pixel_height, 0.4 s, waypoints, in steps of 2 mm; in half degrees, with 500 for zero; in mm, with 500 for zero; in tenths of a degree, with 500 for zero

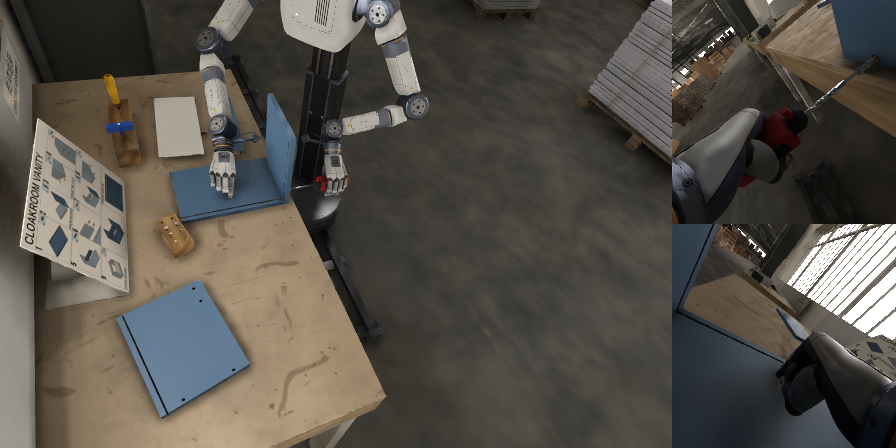R -181 1013 917, 8 88 -46, 15 -47 -87, 0, tips 21 44 80, 17 50 125, 6 44 74, -10 40 66, -22 39 60. L 145 1078 1047, -4 98 -19, -28 17 94, 2, tips 14 -36 121, 20 -59 123, 4 -47 121, -13 -54 122, -29 -60 109. Base. Camera 1888, 13 76 63, 99 -16 0

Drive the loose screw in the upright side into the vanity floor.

R228199425504500501500t501501501i502487495m500500500r500500500l500500500 L324191405500501498498t504475490i500512497m500500500r500500500l502502499 B500500500
